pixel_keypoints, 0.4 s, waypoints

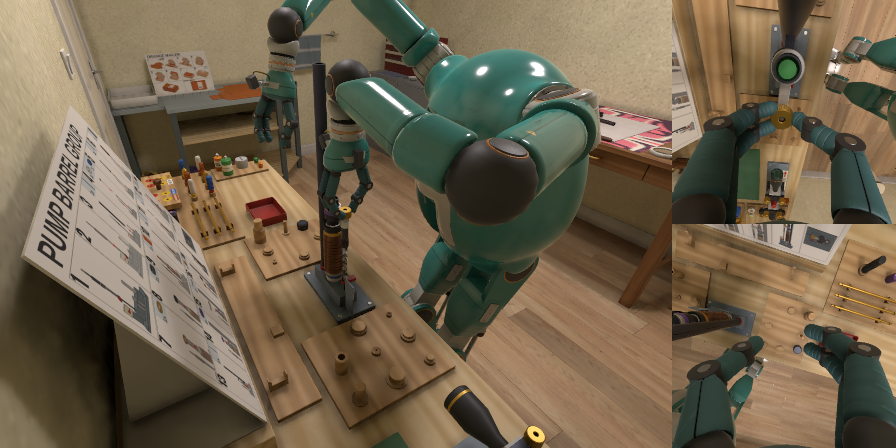R -145 -200 840, -16 92 36, -75 -35 56, 45, tips 0 -32 145, 12 30 147, -12 30 147. L 19 -31 708, 0 83 55, 85 -29 44, 14, tips 0 16 144, 12 -15 146, -12 -16 146. Base. Camera 617, -1 -84 -54

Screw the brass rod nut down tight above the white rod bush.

R443290500448377497428367502t500500500i500501500m500501500 L510389498513472495505477501t500498499i500502500m500502500 B500500500
